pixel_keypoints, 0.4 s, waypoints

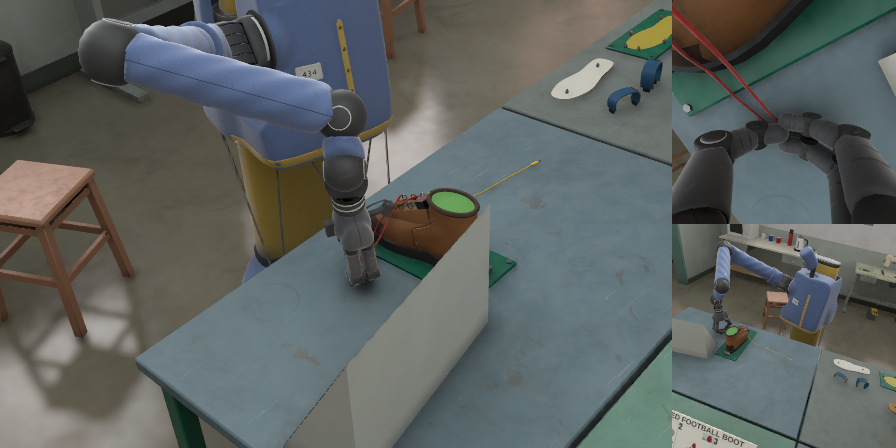R 42 94 1726, 10 72 69, 30 64 -71, 0, tips 0 -6 158, 15 3 160, -15 4 160. Base. Camera 1911, -9 -80 -59

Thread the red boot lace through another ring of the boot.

R518502502522561504526575501t500506496i500495497m500495497 B500500500
